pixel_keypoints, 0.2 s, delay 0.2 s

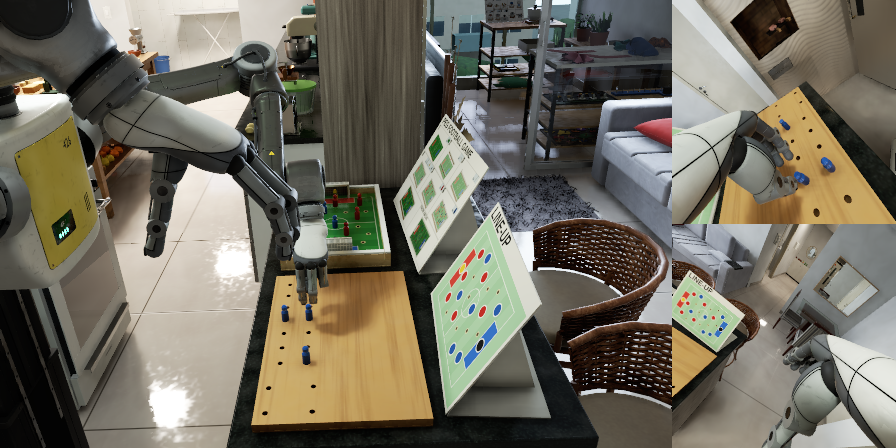R -109 13 533, 4 89 45, 100 -4 -2, 104, tips 9 -10 133, 25 112 135, 7 113 135, -11 113 131. L -58 139 1158, 4 89 46, -10 -45 89, 23, tips 15 -31 135, 26 -70 136, 6 -70 135, -10 -44 71. Base. Camera 730, -5 -89 -45

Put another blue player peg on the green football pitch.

R365333500 L467530505470596507471616502t500500500i500499500m500500500r500500500 B500500500
